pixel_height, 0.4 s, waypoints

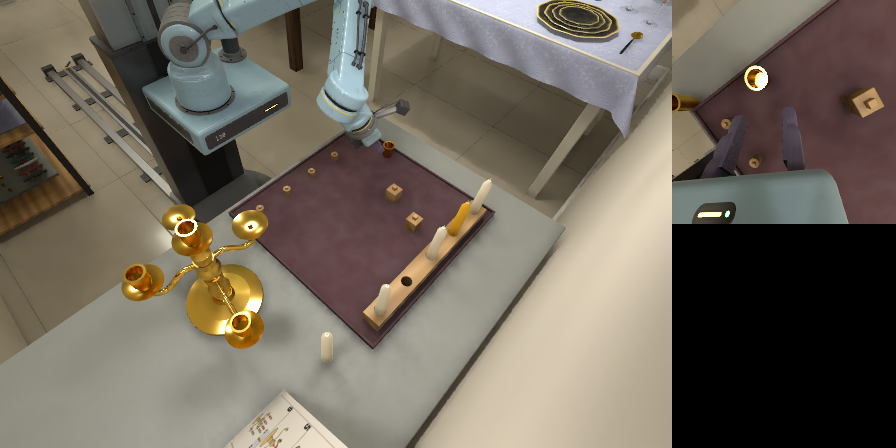R 113 600 649, 48 85 21, 40 0 -92, 42. Camera 684, 2 82 58, 100 -2 0

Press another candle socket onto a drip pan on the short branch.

R385144070500488500500
